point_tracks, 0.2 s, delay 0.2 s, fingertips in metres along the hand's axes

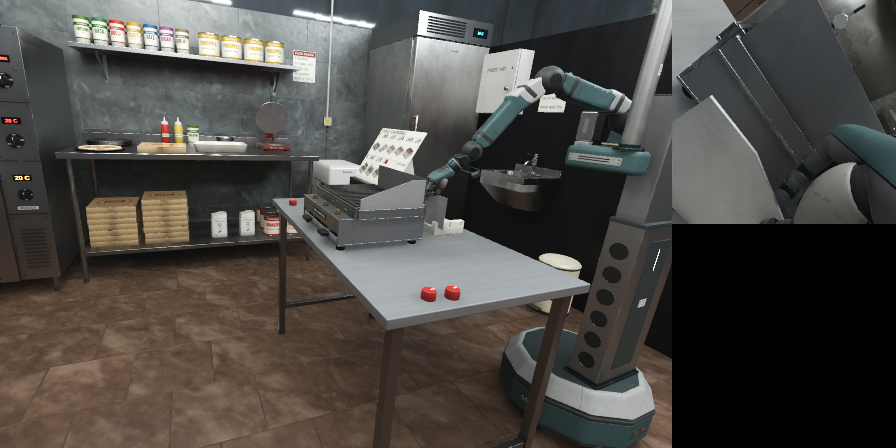R 376 -107 1446, -23 84 50, -94 -6 -33, 5, tips 15 32 124, 15 61 126, 7 43 74. Base. Camera 1205, 6 -96 -29
0: (439.8, 168.9, 1.386)
1: (431.4, 196.5, 1.450)
2: (426.1, 195.9, 1.442)
3 thumb: (0.015, 0.032, 0.124)
4 index: (0.015, 0.061, 0.126)
5 middle: (0.007, 0.043, 0.074)
base: (0.000, 0.000, 0.000)

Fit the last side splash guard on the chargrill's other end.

0: (439.7, 171.3, 1.388)
1: (431.1, 198.7, 1.452)
2: (426.1, 198.2, 1.444)
3 thumb: (0.015, 0.034, 0.124)
4 index: (0.016, 0.058, 0.126)
